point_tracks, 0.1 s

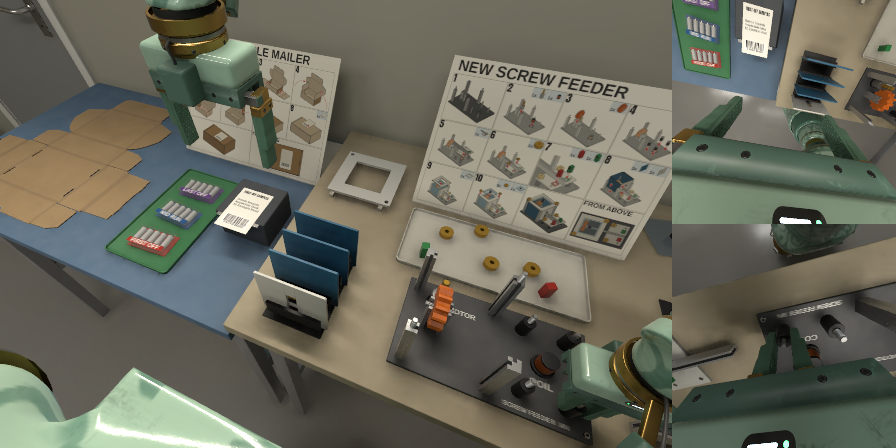R 327 245 441, 0 65 76, -92 -29 25, 19. L -138 -101 413, 0 65 76, 92 30 -25, 110. Base. Camera 1384, 0 -65 -76
0: (640.0, 378.8, 0.350)
1: (592.7, 410.3, 0.436)
2: (561.0, 398.0, 0.446)
10: (195.4, 42.2, 0.322)
11: (270.9, 156.2, 0.397)
12: (185.2, 131.7, 0.430)
base: (0.000, 0.000, 0.000)

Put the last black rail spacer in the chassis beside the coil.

0: (639.7, 378.8, 0.350)
1: (596.7, 411.8, 0.435)
2: (556.9, 396.4, 0.447)
10: (195.5, 42.3, 0.322)
11: (271.0, 156.2, 0.397)
12: (185.3, 131.7, 0.430)
